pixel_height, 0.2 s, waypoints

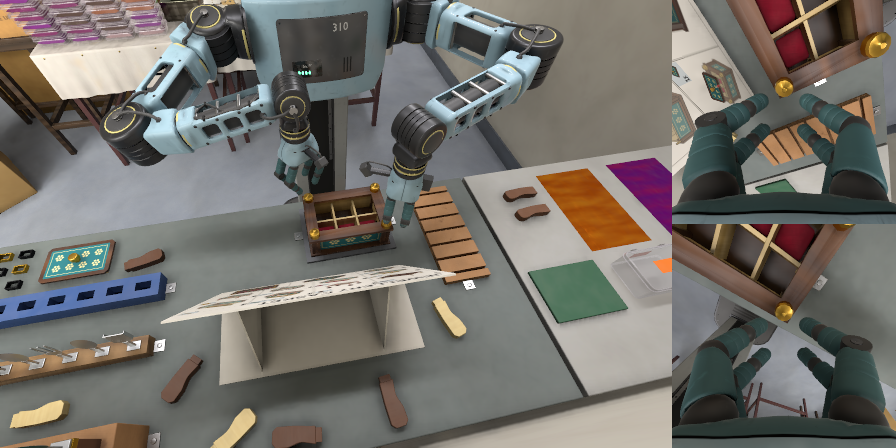R -84 559 514, 0 100 -1, -74 0 -68, 31, tips 19 -24 131, 19 23 131, -19 23 131, -19 -23 131. L 132 559 418, 0 100 0, 28 0 96, 30, tips 19 23 131, 19 -23 131, -19 -23 131, -19 23 131. Base. Camera 691, 0 82 57, 100 1 0

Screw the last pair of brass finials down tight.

R301176145501489500499t500500500i500500500m500500500r500500500 L396209136500483500501t500500500i500500500m500500500r500500500 B500500500
